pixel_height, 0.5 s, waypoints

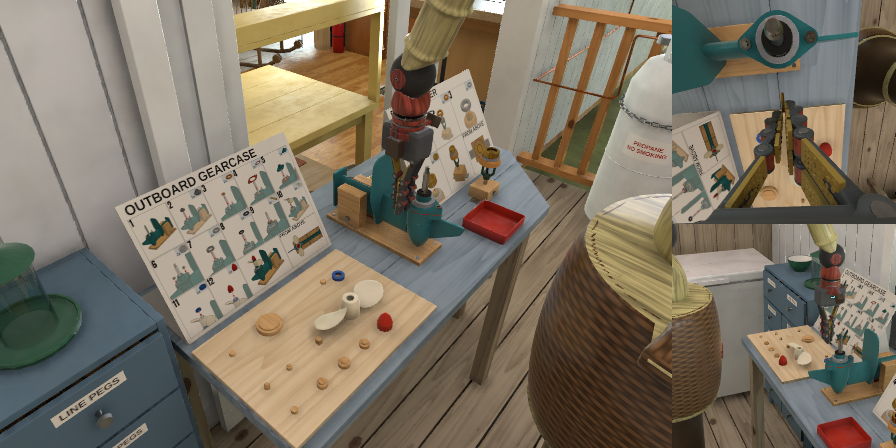R 136 578 855, 0 100 0, 71 0 -70, 2. Base. Camera 764, 0 60 80, 100 0 0

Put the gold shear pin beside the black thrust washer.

R410194188501494500498 B501500500
